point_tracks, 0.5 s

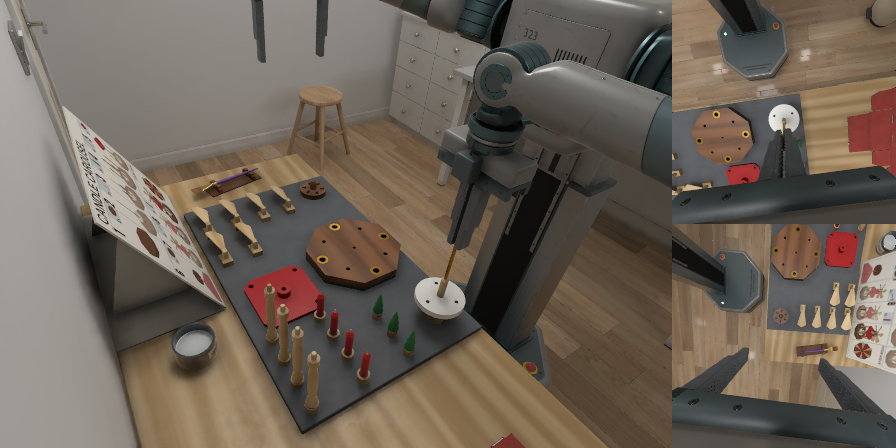R -98 -379 914, -6 78 62, -88 25 -40, 128. L 197 23 660, -6 78 62, 53 55 -64, 5. Base. Camera 622, 6 -78 -62
0: (290.0, -9.7, 0.840)
1: (320.6, 48.9, 0.944)
2: (258.7, 54.8, 0.885)
10: (479.1, 172.9, 0.586)
11: (463.8, 242.0, 0.652)
12: (452.6, 233.0, 0.668)
base: (0.000, 0.000, 0.000)

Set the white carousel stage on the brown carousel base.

0: (289.6, -9.4, 0.841)
1: (320.3, 49.1, 0.944)
2: (258.4, 55.0, 0.886)
10: (423.0, 130.6, 0.629)
11: (413.1, 198.6, 0.697)
12: (405.4, 192.6, 0.710)
